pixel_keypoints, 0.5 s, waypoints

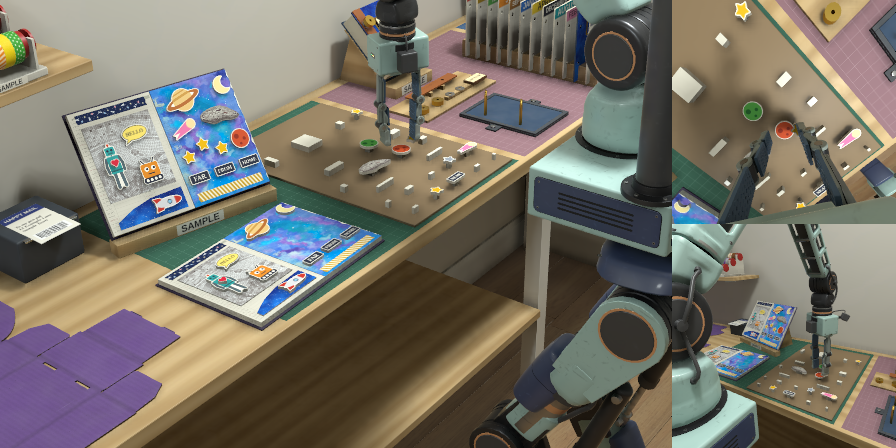R 117 -172 2045, 5 87 48, 93 -21 29, 45. Base. Camera 917, -4 -87 -49

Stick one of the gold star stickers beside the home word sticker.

R558261493551357495569352491 B500500500
